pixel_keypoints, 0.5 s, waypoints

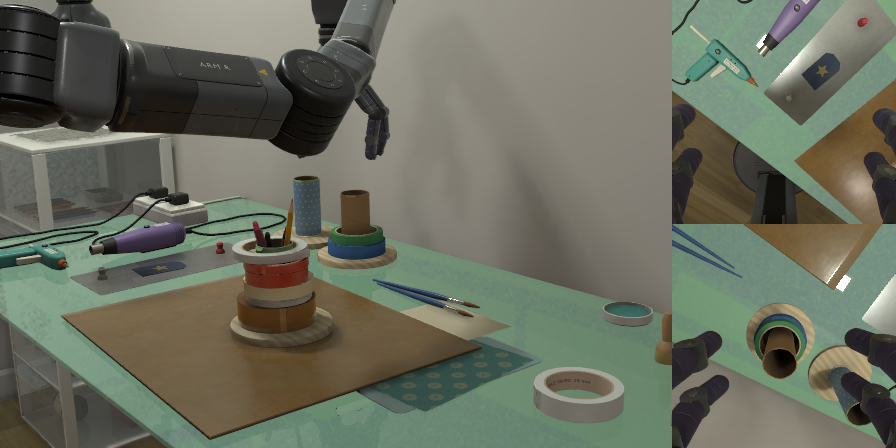R 7 -135 1531, 4 97 25, -94 -5 34, 107, tips 22 -63 176, 22 63 176, -22 64 176, -22 -63 176. L -432 -197 1502, 3 97 24, 98 1 -18, 151, tips 22 88 176, 22 -88 176, -22 -88 176, -22 88 176. Camera 457, -3 -97 -24

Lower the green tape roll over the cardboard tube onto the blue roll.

R492268481530375480459372482t500499500i500500500m500500500r500499500 L244223500
